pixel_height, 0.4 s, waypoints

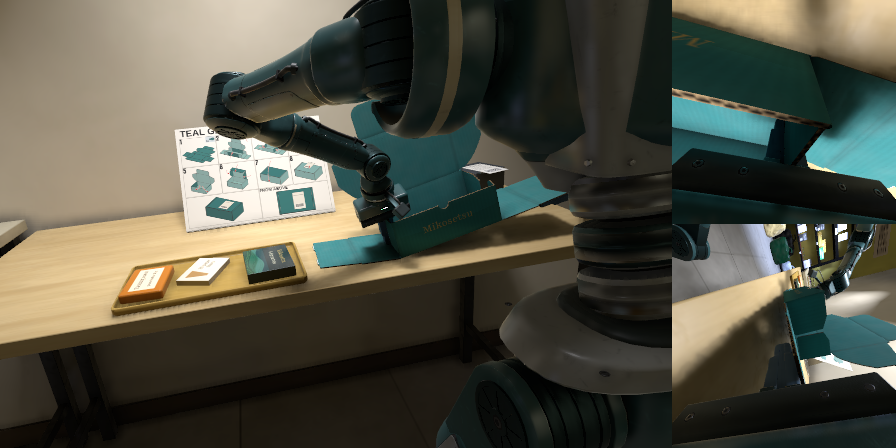R 444 306 925, -97 25 -8, -25 -97 0, 0. L 94 362 915, 18 92 36, -96 25 -16, 3. Base. Camera 380, -3 33 94, 100 8 0

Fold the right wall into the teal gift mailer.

R536197080501498488500 L389239012498500512499
